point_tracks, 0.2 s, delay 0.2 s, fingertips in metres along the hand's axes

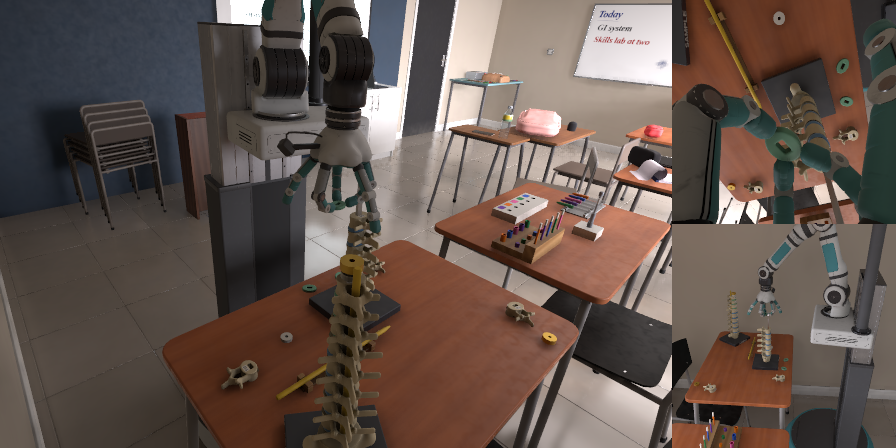R 3 -31 730, -5 90 44, 54 -34 77, 29, tips 0 -24 132, 94 -30 143, 13 18 132, -13 18 132, -94 -30 143. Base. Camera 574, 5 -90 -44
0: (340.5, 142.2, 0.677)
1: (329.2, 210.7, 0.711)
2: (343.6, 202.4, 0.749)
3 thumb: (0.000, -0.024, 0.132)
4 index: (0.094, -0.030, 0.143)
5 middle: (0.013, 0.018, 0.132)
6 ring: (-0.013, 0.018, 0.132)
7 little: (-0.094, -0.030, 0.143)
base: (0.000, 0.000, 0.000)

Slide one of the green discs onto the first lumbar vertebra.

0: (363.1, 92.6, 0.696)
1: (351.9, 160.3, 0.737)
2: (363.6, 156.9, 0.761)
3 thumb: (0.000, -0.021, 0.130)
5 middle: (0.012, 0.015, 0.131)
6 ring: (-0.012, 0.016, 0.131)
